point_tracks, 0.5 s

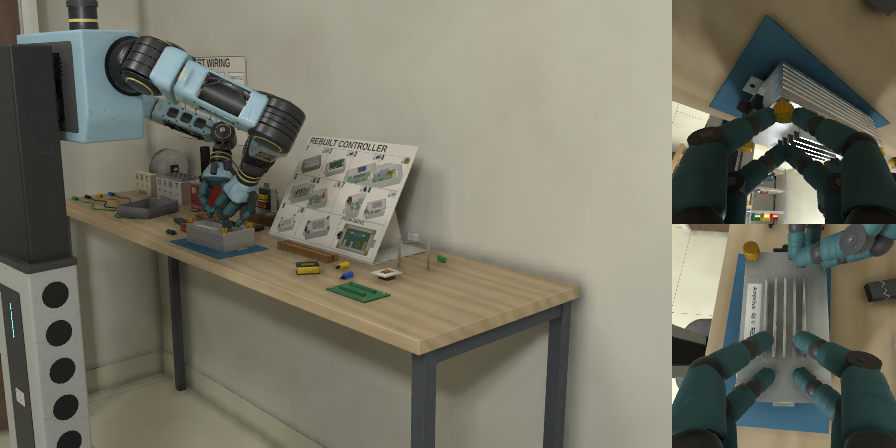R -270 -14 1902, -39 72 57, 71 -16 69, 16, tips 19 -16 131, 19 16 131, -19 15 131, -19 -16 131. L -329 -34 2002, -9 95 -30, 98 3 -19, 10, tips 19 13 130, 19 -14 130, -19 -3 130, -19 6 129. Base. Camera 461, -1 -98 -21
0: (244.2, 182.2, 1.833)
1: (223.2, 218.5, 1.890)
2: (234.5, 216.3, 1.915)
3: (0.019, -0.016, 0.131)
4: (0.019, 0.016, 0.131)
5: (-0.019, 0.015, 0.131)
6: (-0.019, -0.016, 0.131)
10: (218.5, 168.9, 2.038)
11: (217.7, 210.6, 1.999)
12: (207.0, 210.3, 2.005)
13: (0.019, 0.013, 0.130)
14: (0.019, -0.014, 0.130)
15: (-0.019, -0.003, 0.130)
16: (-0.019, 0.006, 0.129)
base: (0.000, 0.000, 0.000)

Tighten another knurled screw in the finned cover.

0: (244.4, 185.7, 1.835)
1: (223.2, 221.8, 1.891)
2: (234.6, 219.7, 1.916)
5: (-0.019, 0.019, 0.133)
6: (-0.019, -0.023, 0.134)
10: (220.8, 169.1, 2.038)
11: (215.5, 210.7, 2.001)
12: (208.8, 210.3, 2.007)
13: (0.019, -0.016, 0.113)
14: (0.020, 0.028, 0.098)
15: (-0.019, 0.034, 0.097)
16: (-0.019, -0.031, 0.099)
